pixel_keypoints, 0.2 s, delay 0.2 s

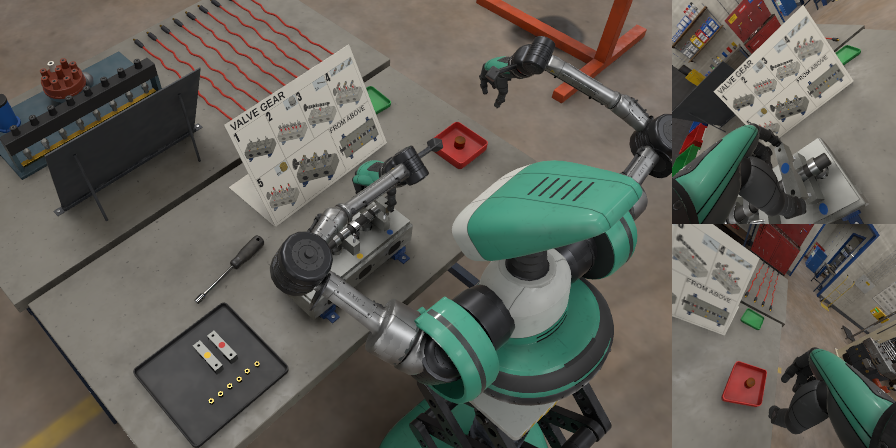R 384 -315 1682, 2 61 79, -43 -71 55, 23, tips 15 21 125, 15 73 125, 6 44 74, -10 40 66, -21 39 59. L 92 -66 1576, 2 61 79, 69 57 -45, 54, tips 15 0 125, 15 -94 126, 7 -45 63, -10 -42 56, -22 -42 51. Base. Camera 1404, -2 -61 -80

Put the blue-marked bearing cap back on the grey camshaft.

R661250500657315501649302499t500500500i500500500m500500500r500500500l501500500 L540407503548471505529449501t501484501i501515501m500500500r500500500l501501501 B500500500
